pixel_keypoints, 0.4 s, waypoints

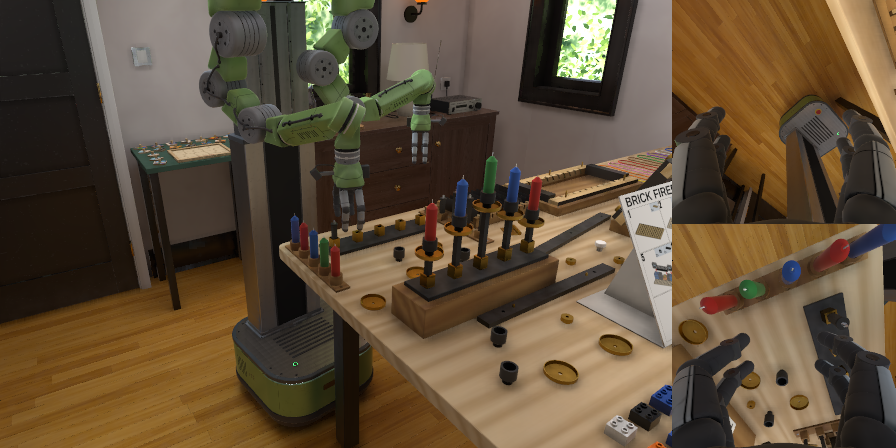R 31 -15 1213, 3 91 41, -19 -40 90, 75, tips 18 -46 147, 18 45 147, -18 45 147, -18 -45 147. L 304 -254 1766, 2 92 40, -13 39 -91, 126, tips 18 74 147, 18 -74 147, -18 -74 147, -18 74 147. Base. Camera 599, -2 -92 -40

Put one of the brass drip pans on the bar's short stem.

R532482390526571387535540399t500500500i500500500m500500500r500500500 L583346500582403500581388500 B500500500
